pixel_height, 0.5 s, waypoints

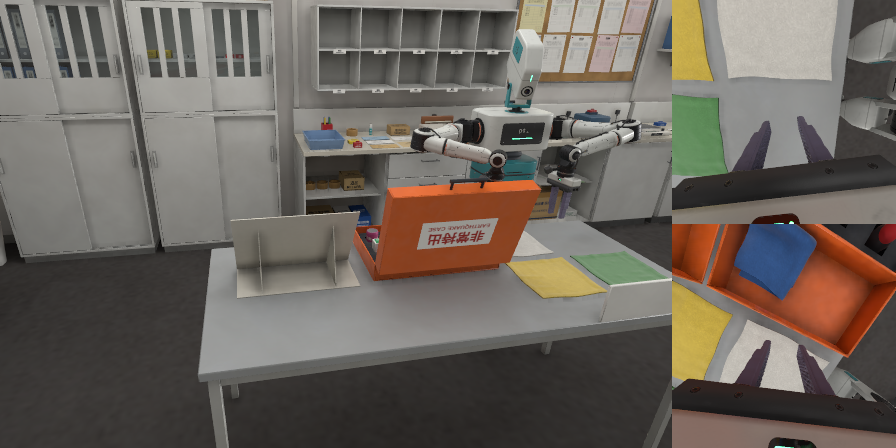R 620 705 1627, 0 100 0, -51 0 86, 48. L 944 706 1726, 1 100 0, -34 0 94, 48. Base. Camera 823, 1 41 91, 100 -1 0

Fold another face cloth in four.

R489233051499537500500 L533229052500515501500 B500500500
